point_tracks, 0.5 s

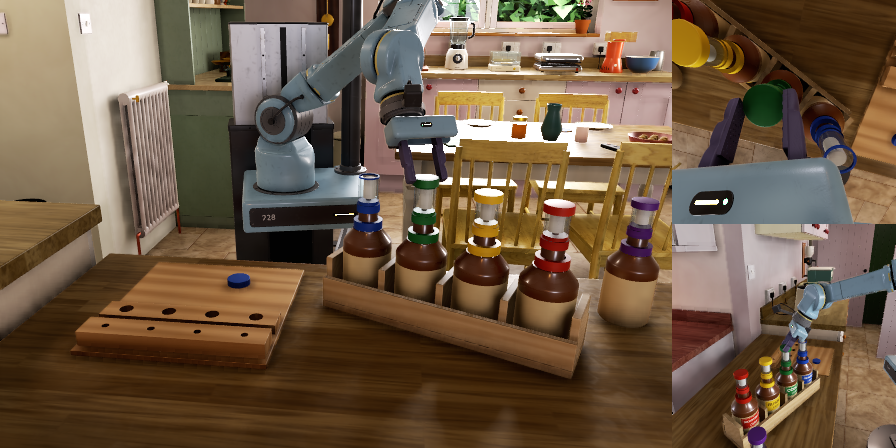R 116 -73 843, 14 96 -23, -96 8 -26, 39. Base. Camera 464, 1 -94 -35
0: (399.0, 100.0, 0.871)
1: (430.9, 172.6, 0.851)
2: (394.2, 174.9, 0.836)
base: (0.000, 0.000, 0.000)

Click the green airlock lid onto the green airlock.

0: (398.8, 107.5, 0.875)
1: (427.9, 180.1, 0.854)
2: (396.7, 182.2, 0.841)
